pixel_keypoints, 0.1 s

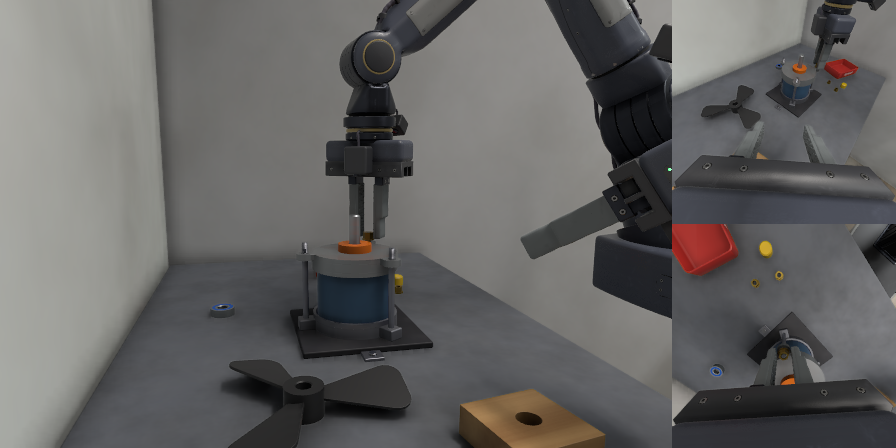R 45 6 683, 0 99 16, 89 7 -46, 21. L 188 11 427, -64 45 63, 65 -12 75, 56. Base. Camera 235, -1 -99 -15

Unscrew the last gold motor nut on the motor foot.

R531375500524505493538506507 L861410500 B500500500
